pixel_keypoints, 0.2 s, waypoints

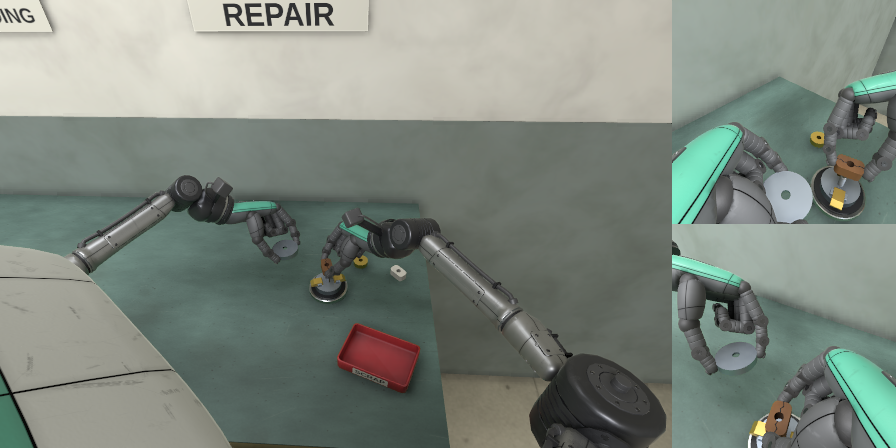R -16 78 835, -55 70 46, -20 -65 73, 16, tips 15 25 124, 16 68 125, 6 44 65, -10 41 58, -21 41 53. L -100 47 857, 52 82 23, -59 54 -60, 29, tips 14 -16 124, 15 -75 125, 6 -45 62, -10 -43 56, -22 -42 51. Base. Camera 687, -2 -75 -66

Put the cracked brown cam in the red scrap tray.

R526494500492564506490553494t501514496i502486496m500501498r499501499l500500499 L415459500444542505455526495t501483498i503517496m500500500r500500500l500500500 B500500500
